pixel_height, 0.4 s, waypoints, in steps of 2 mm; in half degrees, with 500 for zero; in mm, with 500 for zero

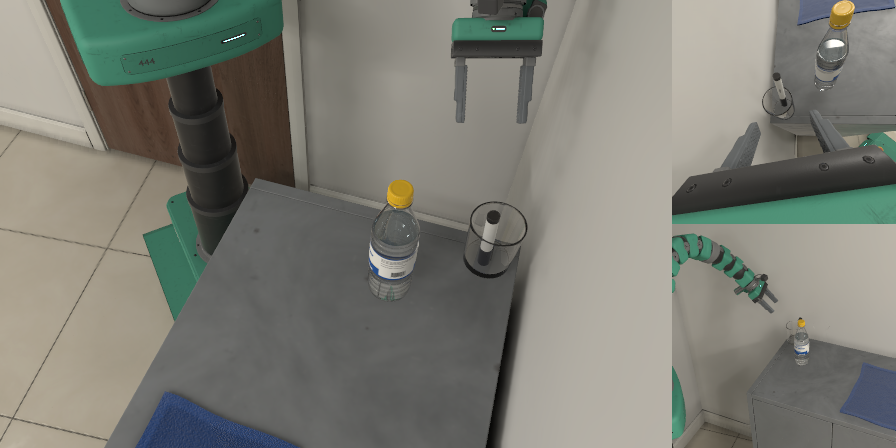R 207 537 602, -1 77 -64, -99 7 10, 69. Camera 1648, 0 79 61, 100 0 0

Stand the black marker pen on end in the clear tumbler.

done
